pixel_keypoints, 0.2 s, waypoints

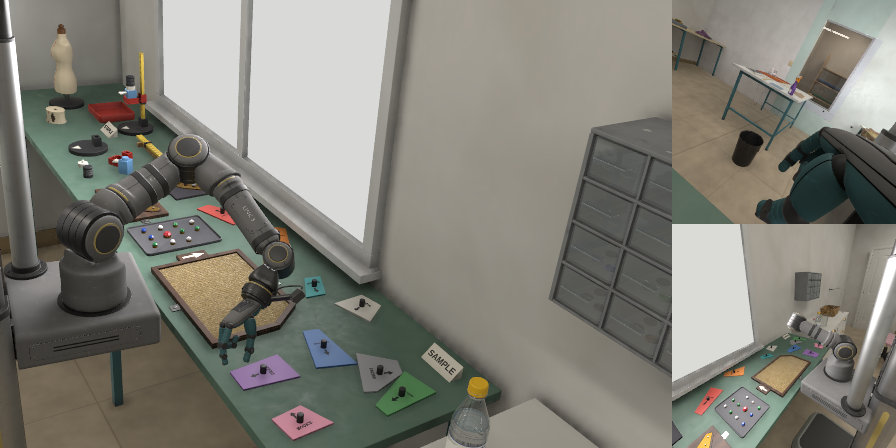R -194 260 1435, -5 100 1, -73 -3 -68, 23, tips 13 15 105, 13 64 106, 6 37 62. Base. Camera 1739, 9 -89 -44

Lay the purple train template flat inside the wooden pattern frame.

R412601533428678550411690547t500499500i500500500m500500500
